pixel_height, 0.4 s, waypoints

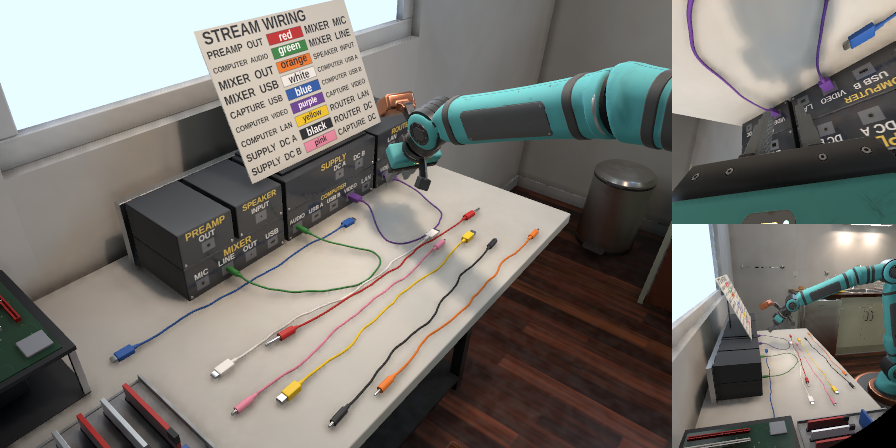R 144 579 1070, -21 80 56, -94 0 -35, 32. Camera 677, 0 56 83, 100 0 0

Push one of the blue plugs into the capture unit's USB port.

R377186100503548500500
